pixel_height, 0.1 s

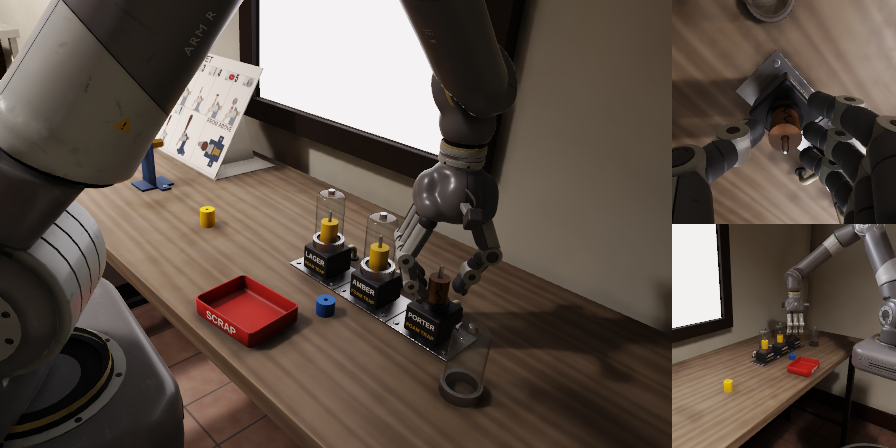R 176 388 647, 0 100 0, -100 0 4, 36, tips 0 -31 176, 30 29 178, 0 28 178, -30 28 178. Camera 485, 3 43 90, 100 -6 0

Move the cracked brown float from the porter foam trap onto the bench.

R439280093501500500487t500505500i500495500m500494500r500494500
